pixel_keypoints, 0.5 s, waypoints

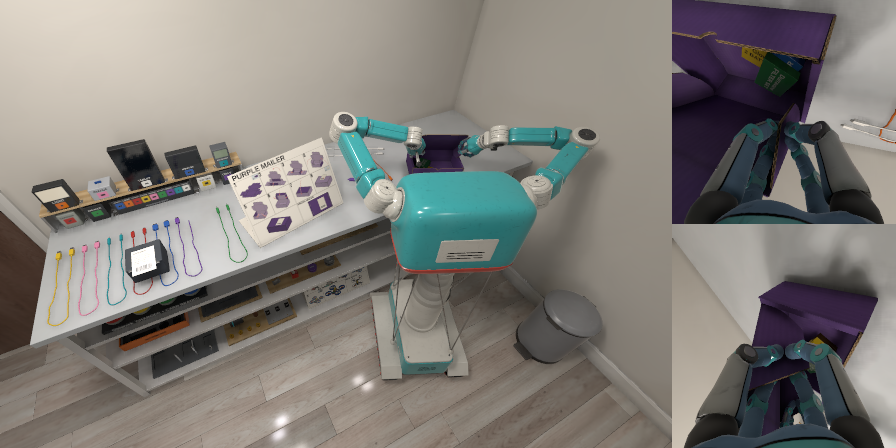R 583 -343 1468, -33 4 94, -75 59 -29, 4, tips 0 -10 122, 11 0 121, 0 7 123, -7 0 123. L 377 -339 1471, 32 4 95, -55 82 15, 4, tips 0 9 122, 8 0 123, 0 -9 122, -10 0 124. Base. Camera 973, 0 -69 -73

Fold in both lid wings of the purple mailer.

R643383504624390502622393505t500512494i488502493m499481487r521501485 L577384502579394501580392502t500490493i481497487m500516490r525497484
